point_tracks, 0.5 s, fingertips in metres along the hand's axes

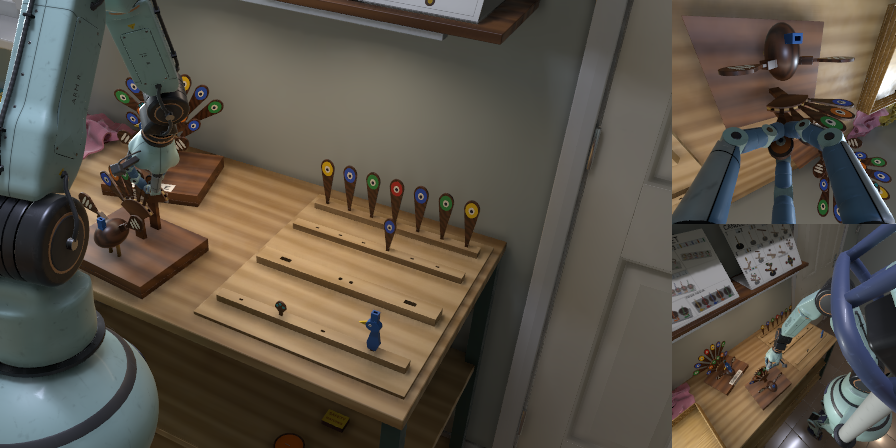R -376 -78 1428, -32 56 76, -34 -82 46, 0, tips 0 -7 144, 7 3 144, -9 4 146. Base. Camera 919, 3 -83 -56
0: (154.4, 145.2, 1.336)
1: (147.6, 188.1, 1.423)
2: (145.4, 180.0, 1.432)
3 thumb: (0.000, -0.007, 0.144)
4 index: (0.007, 0.003, 0.144)
5 middle: (-0.009, 0.004, 0.146)
base: (0.000, 0.000, 0.000)

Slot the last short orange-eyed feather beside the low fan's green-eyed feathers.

0: (153.0, 148.8, 1.344)
1: (147.2, 194.1, 1.427)
2: (143.4, 180.4, 1.443)
3 thumb: (-0.003, -0.001, 0.141)
4 index: (-0.018, -0.001, 0.127)
5 middle: (0.026, -0.008, 0.117)
